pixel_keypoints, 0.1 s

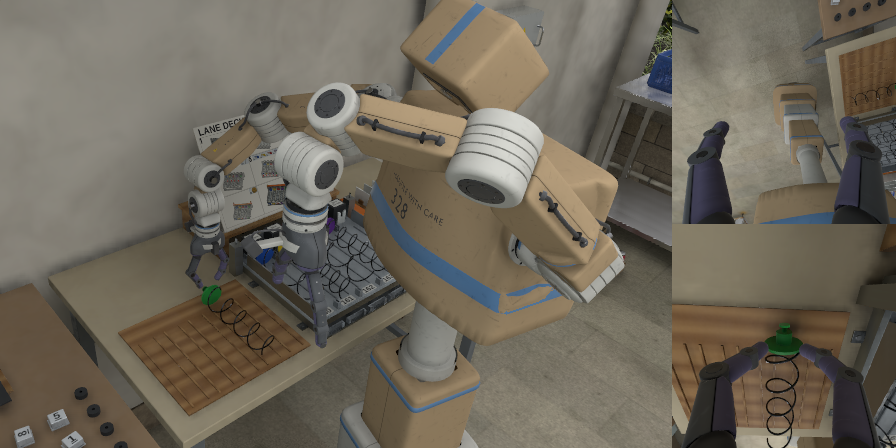R -327 141 1606, -9 83 55, 73 -32 61, 36, tips 0 -27 146, 0 26 147. L -55 120 920, -9 83 55, -47 -52 71, 126, tips 0 75 146, 0 -74 147. Base. Camera 1105, 9 -83 -55

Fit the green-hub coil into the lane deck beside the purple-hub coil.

R372524500364586502381575499i500500500 L467520500 B500500500
